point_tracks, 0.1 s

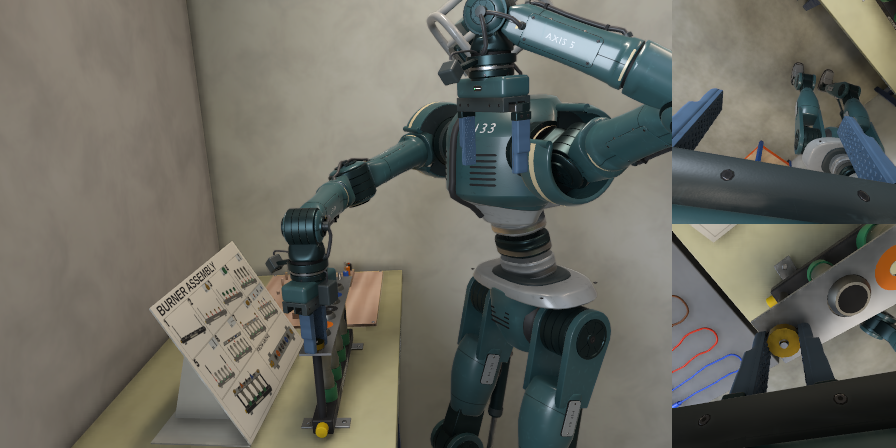R -35 206 1057, 9 97 24, 47 -25 85, 27. L 233 -94 897, 8 97 23, -39 -18 90, 110. Base. Camera 615, -8 -97 -24
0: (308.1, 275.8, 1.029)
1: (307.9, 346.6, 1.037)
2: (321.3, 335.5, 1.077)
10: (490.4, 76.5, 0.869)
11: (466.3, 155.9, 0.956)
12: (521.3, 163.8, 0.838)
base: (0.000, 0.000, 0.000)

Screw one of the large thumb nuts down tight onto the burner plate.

0: (307.5, 275.7, 1.030)
1: (305.5, 347.7, 1.034)
2: (322.2, 334.2, 1.082)
10: (490.0, 76.4, 0.870)
11: (465.9, 155.8, 0.956)
12: (520.9, 163.6, 0.839)
